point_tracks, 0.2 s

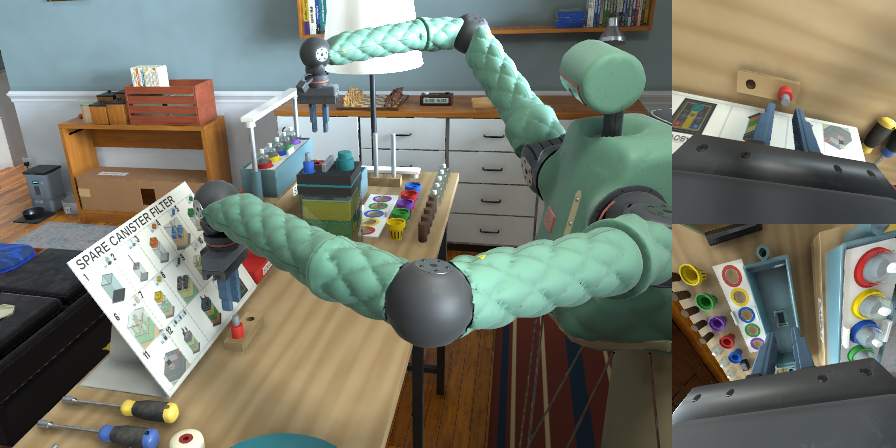R -45 -276 1784, 5 92 39, -97 -5 24, 22. L -209 152 1244, 6 92 39, -27 39 -88, 26. Base. Camera 717, -5 -92 -39
0: (316.6, 84.6, 1.738)
1: (326.2, 126.8, 1.779)
2: (312.3, 126.6, 1.789)
10: (222.5, 244.9, 1.197)
11: (225.4, 305.0, 1.224)
12: (234.9, 293.6, 1.264)
base: (0.000, 0.000, 0.000)

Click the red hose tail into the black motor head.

0: (316.5, 84.6, 1.737)
1: (326.2, 126.8, 1.779)
2: (312.2, 126.6, 1.789)
10: (224.9, 254.0, 1.204)
11: (227.8, 313.5, 1.231)
12: (237.1, 301.9, 1.271)
